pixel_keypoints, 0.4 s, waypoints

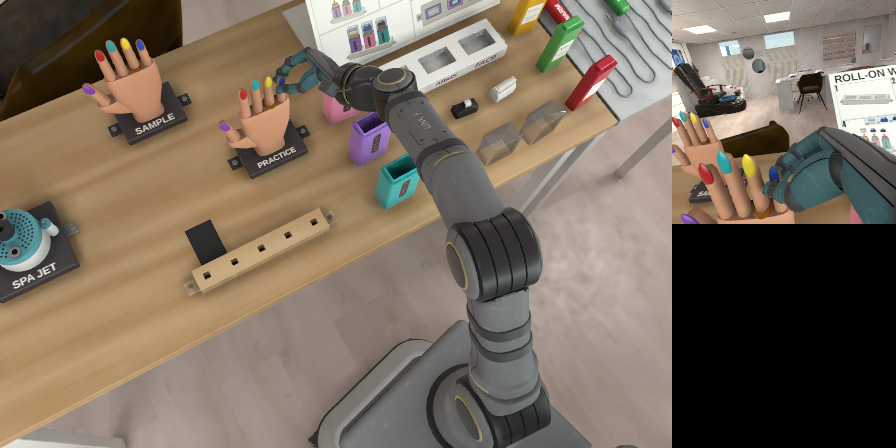R -88 -228 1015, -81 30 50, -13 -93 34, 6, tips 15 29 104, 18 47 105, 7 49 105. Base. Camera 1061, 3 -36 -93

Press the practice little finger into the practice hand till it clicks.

R505250513446305514446289511t504538476i498473484m497485492 B500500500
